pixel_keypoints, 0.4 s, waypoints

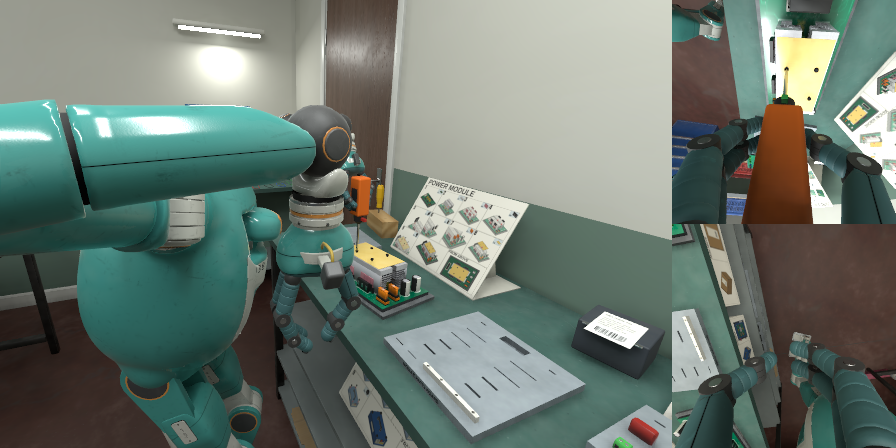R -26 137 420, -3 95 32, -95 8 -31, 14, tips 0 -16 145, 12 14 146, -12 15 146. L 67 -59 943, 24 96 -13, 83 -13 54, 35, tips 0 25 144, 12 -27 146, -12 -27 146. Base. Camera 482, 2 -95 -31

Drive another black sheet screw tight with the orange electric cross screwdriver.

R480527501t500501500i500499500m500500500 L512413503527471501517474509t500471488i500526491m500526491 B500500500
